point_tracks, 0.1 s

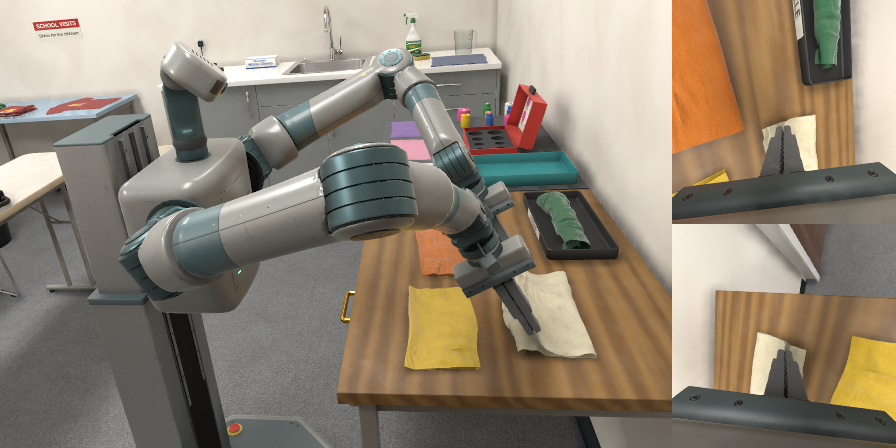R 352 183 1005, 57 77 29, -81 46 35, 2. L 393 73 1241, 56 77 29, 81 -46 -35, 2. Base. Camera 1497, -9 -90 -42
0: (498.0, 274.5, 0.971)
1: (535.6, 321.7, 1.001)
2: (524.3, 326.5, 1.009)
10: (484.7, 213.8, 1.206)
11: (515.5, 253.4, 1.237)
12: (506.3, 257.8, 1.245)
base: (0.000, 0.000, 0.000)

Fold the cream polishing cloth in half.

0: (481.5, 287.2, 0.987)
1: (522.4, 331.4, 1.015)
2: (512.7, 336.2, 1.022)
10: (473.6, 223.4, 1.220)
11: (508.0, 260.1, 1.247)
12: (498.1, 265.6, 1.256)
